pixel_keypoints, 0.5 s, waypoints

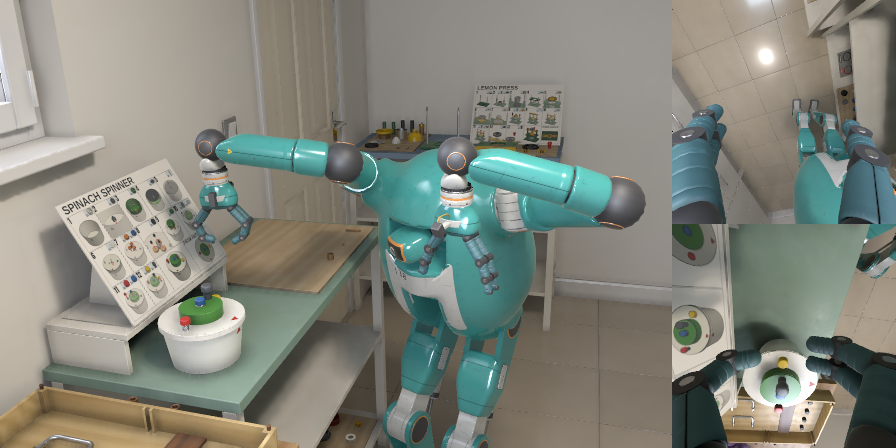R -262 44 1618, 8 95 31, 98 -3 -18, 44, tips 0 -31 130, 12 29 131, -12 30 131. L 231 99 1319, 5 94 33, -76 -18 62, 126, tips 0 75 145, 12 -74 147, -12 -74 147. Base. Camera 775, -5 -94 -33

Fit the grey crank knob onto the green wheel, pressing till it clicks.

R382453500378527500401526501t500501500i500500500m500500500 L619487500 B500500500
